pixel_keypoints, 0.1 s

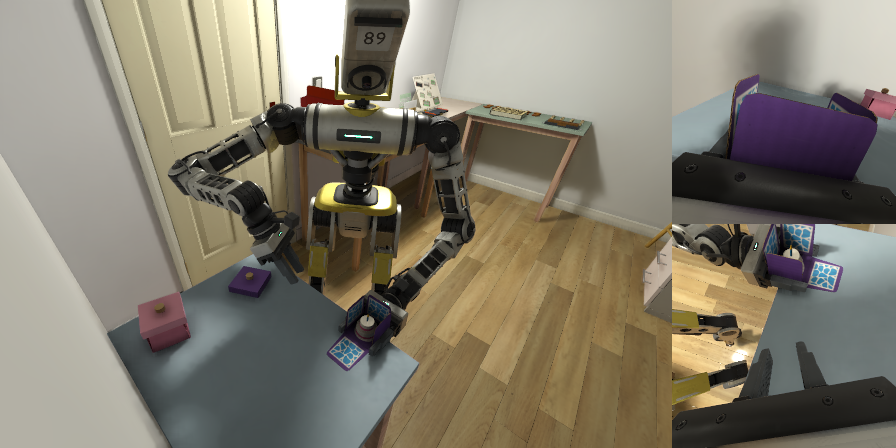R -96 116 716, 46 82 35, -21 49 -85, 32. L 49 252 673, -66 39 -64, -75 -38 54, 76. Base. Camera 590, 3 -84 -55

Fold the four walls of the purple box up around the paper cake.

R410506543445554526436573529 L550622500506651497537686503 B500500500
